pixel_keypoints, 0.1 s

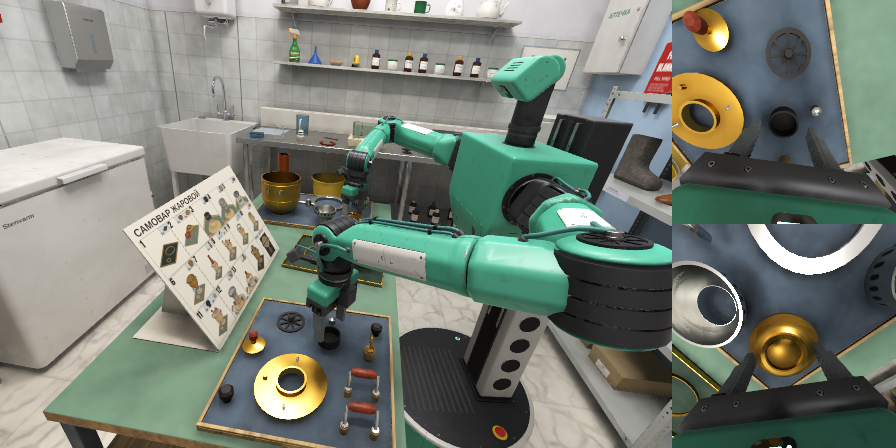R 64 -36 1202, -8 89 44, 62 -30 72, 85. L -12 211 660, -7 89 44, 58 -32 75, 66. Base. Camera 541, 8 -89 -44

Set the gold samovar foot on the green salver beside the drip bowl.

R519440500510488512520481488 L497578500 B500500500
